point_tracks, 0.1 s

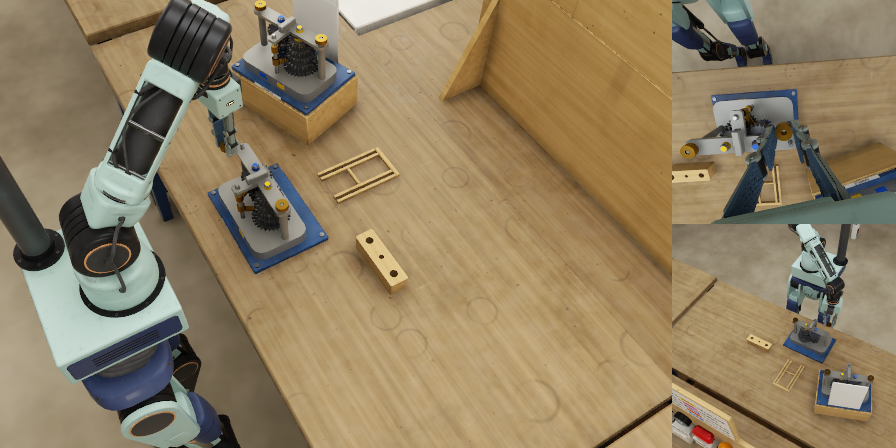R -240 -178 1480, 0 58 81, -66 -61 44, 26. Base. Camera 1301, 0 -58 -81
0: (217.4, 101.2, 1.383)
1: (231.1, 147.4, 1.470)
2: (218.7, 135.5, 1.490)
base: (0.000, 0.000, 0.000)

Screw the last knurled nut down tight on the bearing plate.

0: (222.9, 96.9, 1.385)
1: (233.8, 138.9, 1.480)
2: (226.0, 135.8, 1.485)
